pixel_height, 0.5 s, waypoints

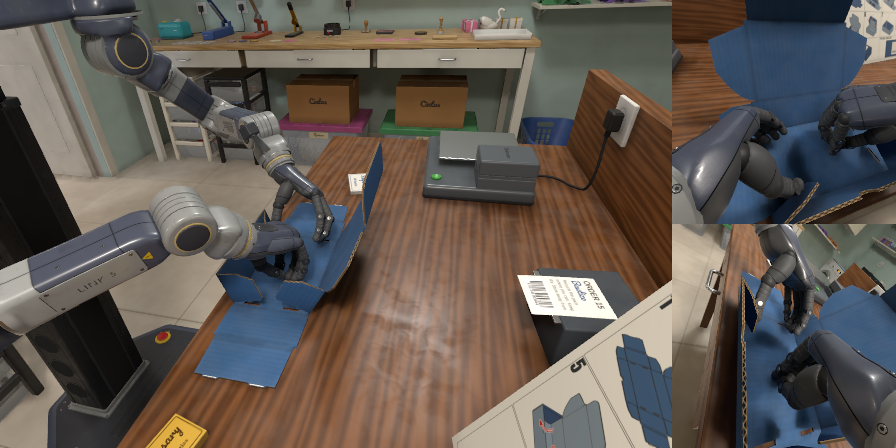R -113 433 523, 11 99 12, 65 -16 74, 0, tips 12 43 120, 23 47 125, 3 50 124, -13 51 122, -27 53 109. L -93 412 613, -15 77 -63, -97 0 23, 66, tips 14 -6 124, 21 -87 125, 4 -88 126, -12 -88 121, -28 -90 109. Base. Camera 448, -2 54 84, 100 4 0

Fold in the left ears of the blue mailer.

R280278002499500503500t500498501i501504501m500502502r500501500l500501500 L315202049500500500501t501500500i500500500m500500500r500500500l500499500
